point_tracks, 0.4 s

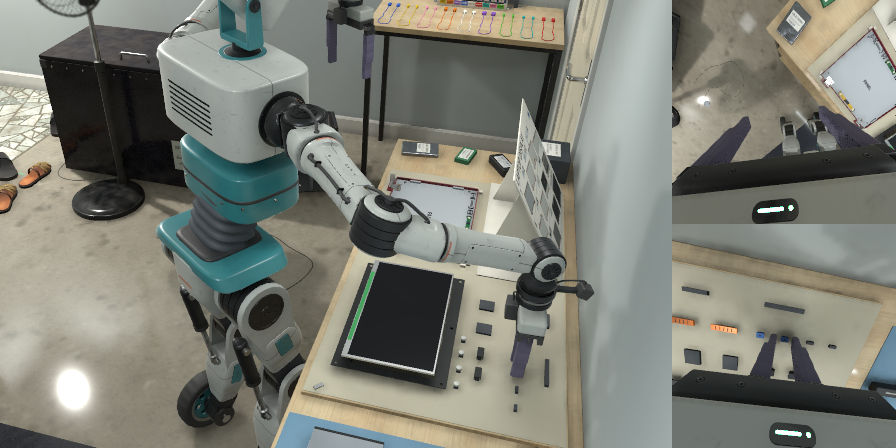R 353 272 1303, -2 82 58, -22 56 -80, 28. L 35 -424 1795, -1 82 58, 64 45 -62, 128. Base. Camera 1003, 1 -82 -58
0: (527.8, 317.5, 1.234)
1: (516.7, 354.0, 1.322)
2: (516.5, 371.9, 1.284)
10: (349.1, 20.1, 1.726)
11: (366.6, 73.2, 1.749)
12: (330.2, 56.4, 1.841)
base: (0.000, 0.000, 0.000)

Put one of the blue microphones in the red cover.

0: (527.7, 317.8, 1.234)
1: (516.6, 357.6, 1.316)
2: (516.5, 368.7, 1.292)
10: (349.1, 20.1, 1.726)
11: (366.5, 73.1, 1.749)
12: (330.2, 56.4, 1.841)
